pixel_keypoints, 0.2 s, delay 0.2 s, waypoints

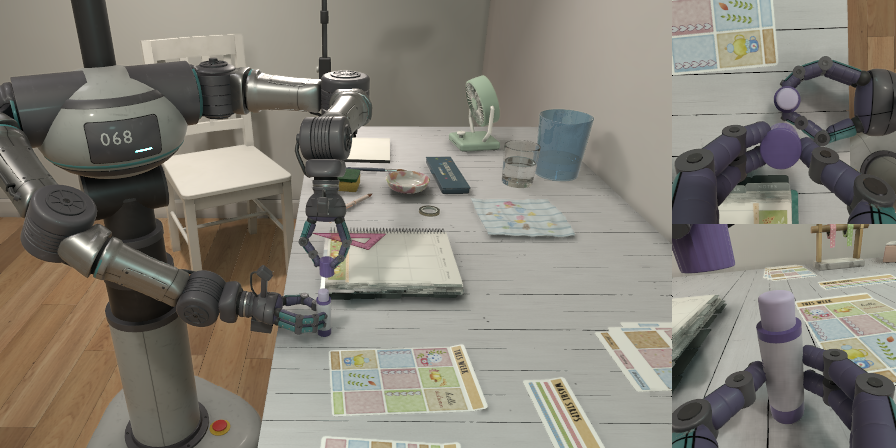R -23 129 816, 99 13 -2, -8 44 -89, 15, tips 0 -14 96, 8 13 97, -8 13 96. L -15 52 807, 0 100 10, -99 -2 13, 12, tips 0 12 95, 8 -12 96, -8 -12 96. Camera 514, 0 -89 -45

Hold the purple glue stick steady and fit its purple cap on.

R401616500484626492483638508t500516493i500487495m500488495 L486438482480565480494566482t500481490i500517492m500516493
